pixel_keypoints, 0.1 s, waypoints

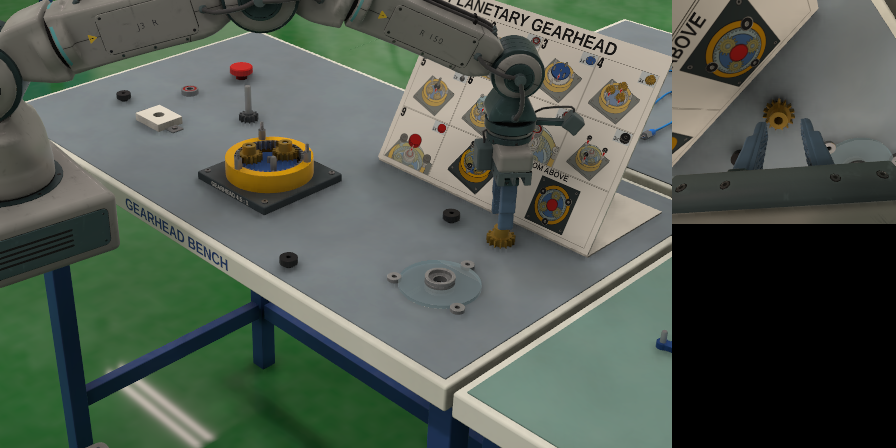R 238 -16 1603, 0 86 50, 6 50 -86, 36. Base. Camera 843, 1 -86 -50

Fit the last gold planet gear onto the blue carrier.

R670383509 B500500500
